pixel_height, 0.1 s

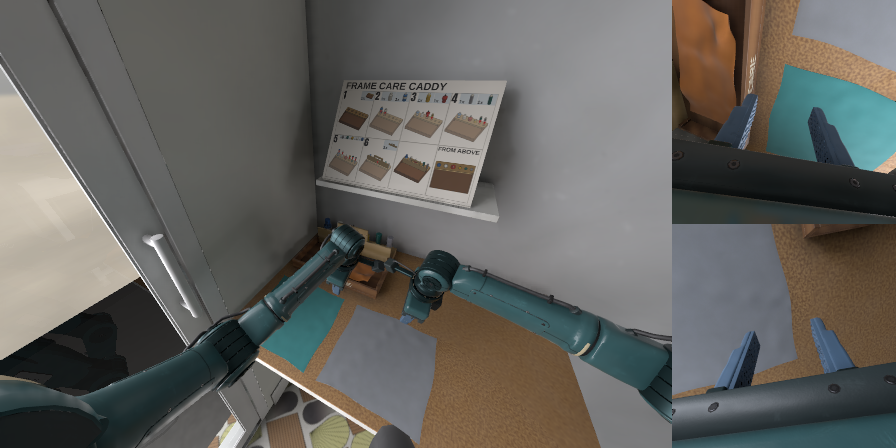R 189 504 372, -3 95 30, 43 -26 86, 55. L 16 501 461, -5 95 31, -44 26 -86, 55. Base. Head 12 33. Camera 628, 0 54 84, 100 0 0

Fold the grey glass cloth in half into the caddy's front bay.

R409311119498500501489 L341284123498500501489 B500500500
